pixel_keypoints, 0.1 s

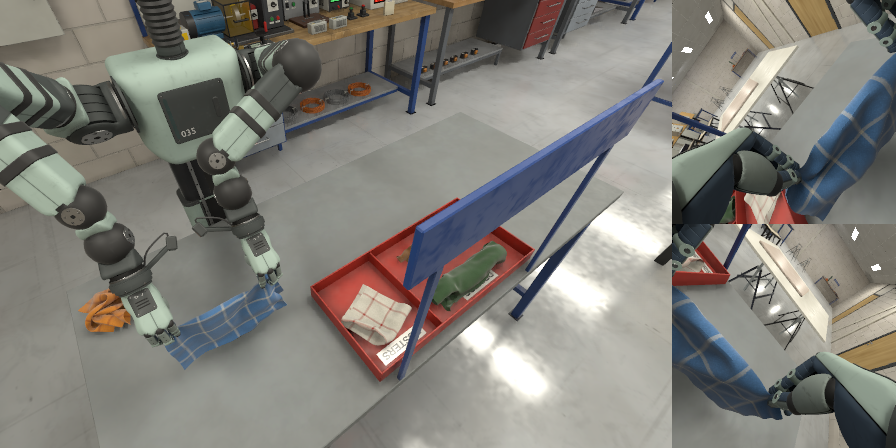R -308 205 642, 0 69 72, 58 59 -56, 0, tips 12 34 106, 18 42 106, 4 42 106, -11 38 102. L -152 122 722, 0 69 72, -58 -59 56, 0, tips 13 -32 105, 19 -42 106, 2 -40 105, -10 -38 102. Base. Camera 770, -1 -69 -72

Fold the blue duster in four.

R311601520334645519338656519t504532484i497481491m500489494r500500500 L415524518423573517427582517t504470485i497518491m503509495r500499500 B500500500
